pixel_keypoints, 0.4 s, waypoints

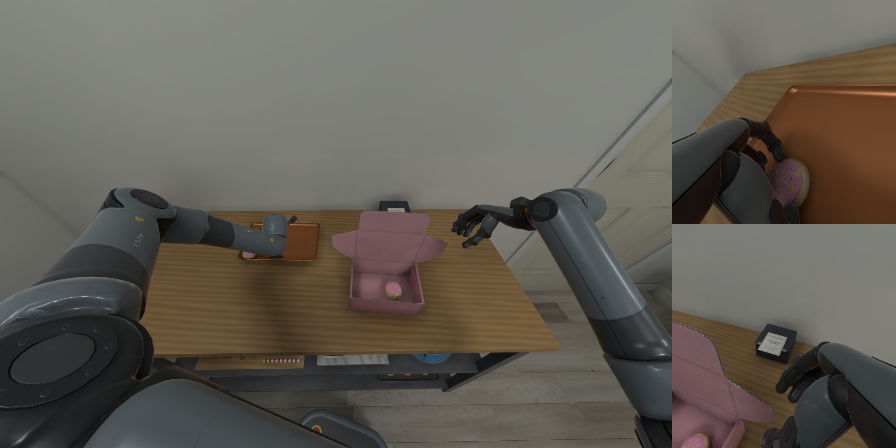R 345 32 609, -47 69 55, 4 -61 79, 40, tips 17 19 124, 26 75 125, 6 75 124, -15 75 121. L -272 100 879, -1 71 70, 87 35 -35, 29, tips 17 -15 108, 27 -78 109, 6 -44 71, -13 -40 63. Base. Head 18 45. Camera 697, 0 -71 -71

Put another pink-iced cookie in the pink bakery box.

R663467503630528496620505507t500500500i500500500m500500500r500500500 L421498480432534485425529479t501494499i500506498m500500495r500499497 B500500500
